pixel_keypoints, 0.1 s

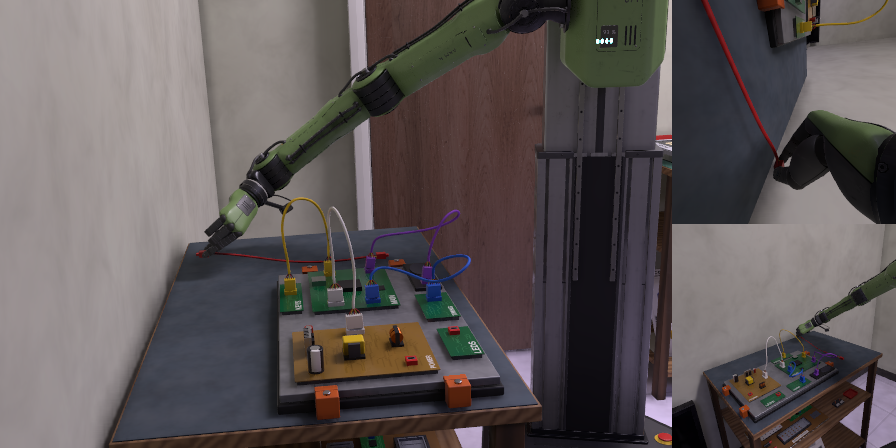R -264 54 1511, -73 66 15, 6 27 -96, 1, tips 15 36 124, 16 58 125, 6 45 63, -10 43 55. Base. Camera 1271, -5 -96 -27

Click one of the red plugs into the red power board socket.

R414473501372530497372533501t501513496i502488496m500500500r500500500 B500500500
